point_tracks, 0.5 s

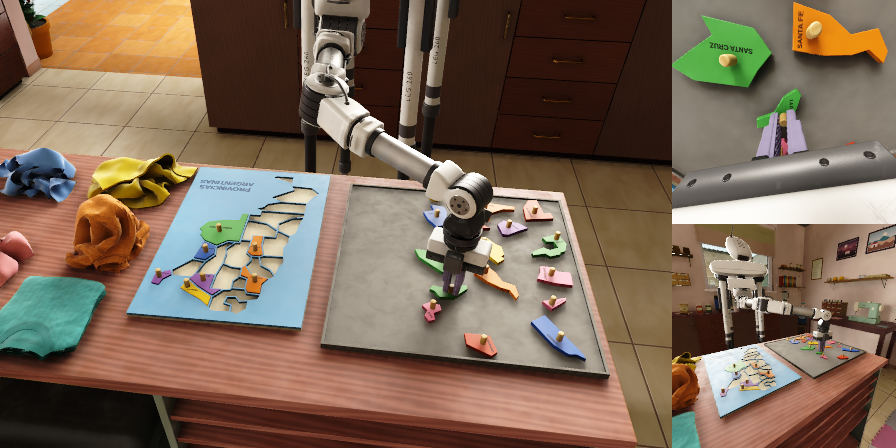R 229 124 1132, 0 77 64, 90 28 -33, 10. Base. Camera 1631, 1 -77 -64
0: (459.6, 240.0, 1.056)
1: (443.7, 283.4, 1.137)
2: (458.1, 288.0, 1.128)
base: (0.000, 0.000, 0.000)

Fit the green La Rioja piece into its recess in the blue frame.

0: (448.3, 226.0, 1.039)
1: (435.2, 271.5, 1.119)
2: (445.1, 275.1, 1.112)
